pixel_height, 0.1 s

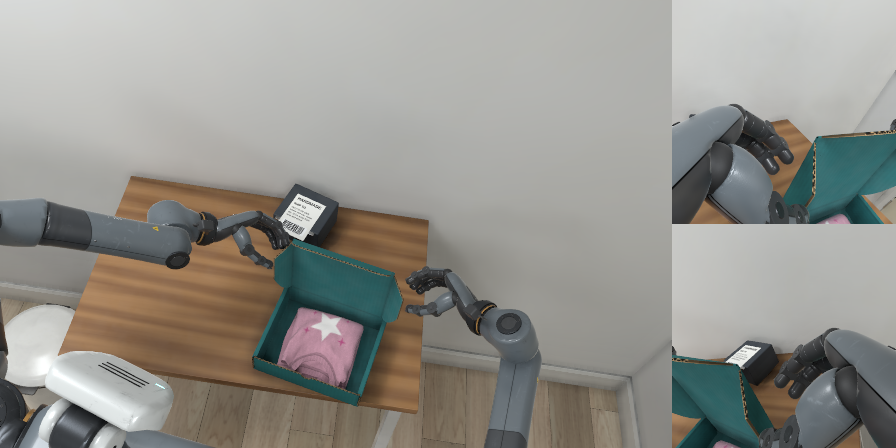R 240 1122 654, -81 58 13, 15 -1 99, 41, tips 17 18 123, 26 76 125, 6 76 125, -15 76 121. L -38 1123 742, 72 57 -39, -47 -1 -88, 41, tips 17 -18 123, 26 -75 124, 6 -75 124, -15 -76 121. Base. Camera 1323, 6 81 59, 100 -8 0

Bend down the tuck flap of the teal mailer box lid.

R409293200500498500500t500500500i500500500m500500500r500501500 L274248200500500500501t500500500i500500500r500500500 B500500500
